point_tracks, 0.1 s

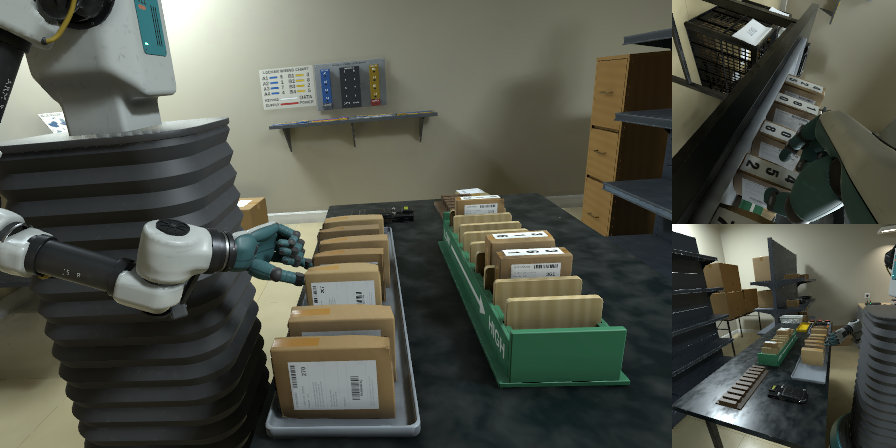R -41 80 688, 94 33 4, 8 -32 94, 19, tips 15 23 124, 15 71 125, 6 44 74, -10 40 66, -22 39 59. Base. Camera 1093, -9 -95 -31
0: (239.0, 247.6, 0.683)
1: (307.7, 277.4, 0.669)
2: (311.0, 267.1, 0.706)
3: (0.015, 0.023, 0.124)
4: (0.015, 0.071, 0.125)
5: (0.006, 0.044, 0.074)
6: (-0.010, 0.040, 0.066)
7: (-0.022, 0.039, 0.059)
base: (0.000, 0.000, 0.000)

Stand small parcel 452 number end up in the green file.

0: (245.1, 250.2, 0.683)
1: (314.1, 279.3, 0.672)
2: (316.5, 270.5, 0.704)
3: (0.015, 0.028, 0.124)
4: (0.015, 0.067, 0.125)
5: (0.006, 0.044, 0.075)
7: (-0.021, 0.039, 0.059)
